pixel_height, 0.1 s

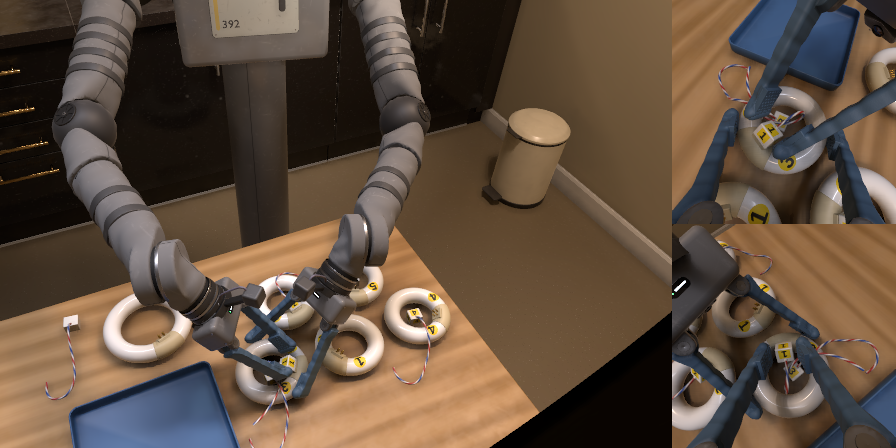R -54 780 491, 64 77 -4, -8 1 -100, 33. L -63 808 499, -53 72 -45, -65 0 76, 116. Camera 835, 3 70 72, 100 -4 0

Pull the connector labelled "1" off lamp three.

R281361044500501500500 L276362027500500500490
